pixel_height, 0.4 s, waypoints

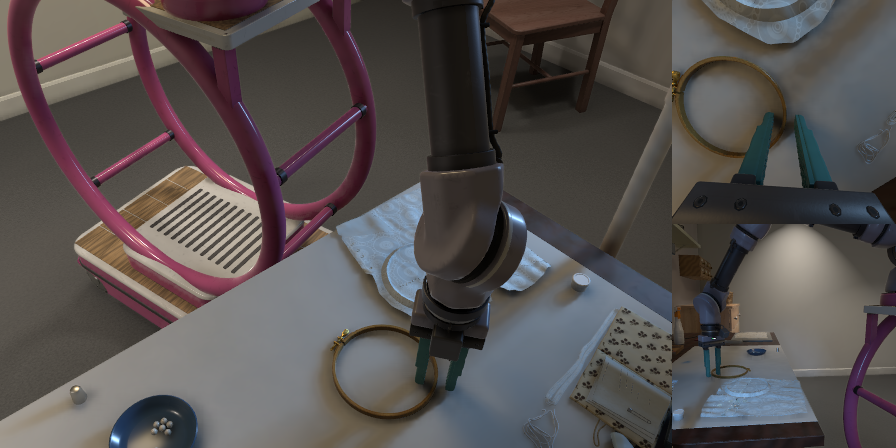R 126 620 385, 0 100 0, 97 0 -25, 26. Camera 634, 0 68 73, 100 0 0

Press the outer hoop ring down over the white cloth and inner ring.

R435376015500500499474
